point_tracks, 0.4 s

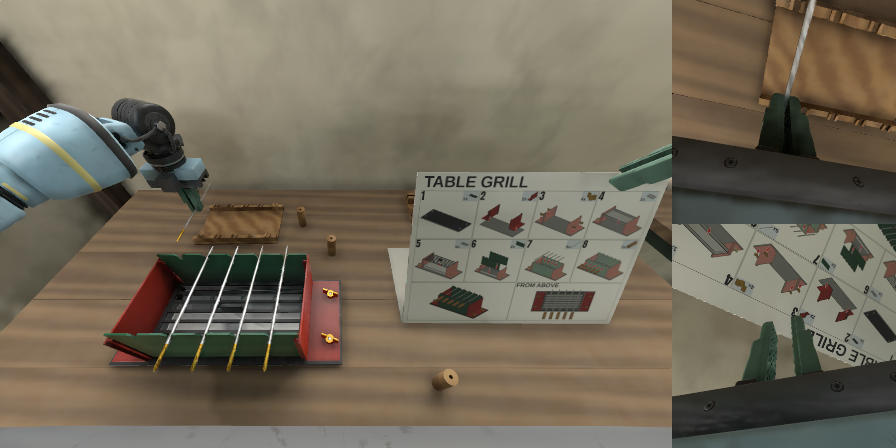R 376 -63 286, -1 27 96, -76 62 -18, 16. L -352 -46 566, 0 68 73, 100 -1 2, 4. Base. Head 0 47. Camera 478, 0 -69 -73
0: (835.0, 97.8, 0.170)
1: (638.9, 165.4, 0.289)
2: (624.2, 181.9, 0.283)
10: (169.5, 162.6, 0.478)
11: (199.7, 204.6, 0.566)
12: (190.2, 204.7, 0.566)
base: (0.000, 0.000, 0.000)
head: (0.000, 0.813)

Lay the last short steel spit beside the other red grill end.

0: (835.7, 97.8, 0.170)
1: (639.2, 165.5, 0.289)
2: (624.4, 182.0, 0.283)
10: (126.1, 139.2, 0.361)
11: (171.5, 196.9, 0.449)
12: (161.4, 197.0, 0.448)
head: (-0.002, 0.811)
